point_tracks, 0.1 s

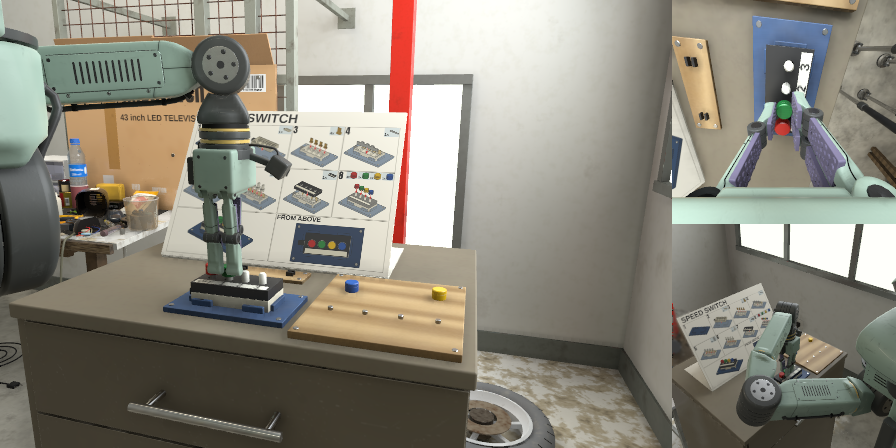R -144 46 645, -1 97 22, -18 22 -96, 18. Base. Camera 246, 1 -98 -22
0: (225.2, 168.0, 0.618)
1: (233.9, 253.0, 0.663)
2: (222.7, 261.0, 0.627)
base: (0.000, 0.000, 0.000)

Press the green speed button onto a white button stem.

0: (225.3, 169.1, 0.619)
1: (232.7, 255.0, 0.659)
2: (224.1, 261.0, 0.631)
